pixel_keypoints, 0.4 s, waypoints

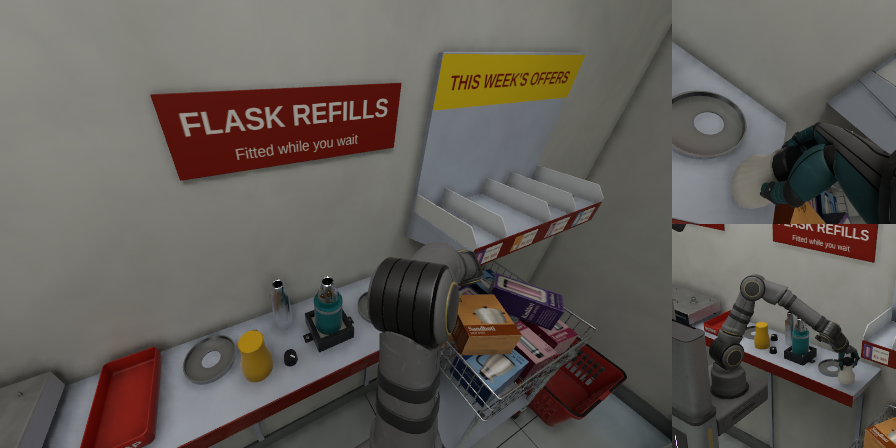R 245 194 746, -1 84 54, -12 -54 83, 35, tips 13 15 104, 17 63 105, 3 62 105. Base. Camera 653, 0 -84 -54

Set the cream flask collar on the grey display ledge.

R591561516586615523580599507t501525493i500484497m501491498
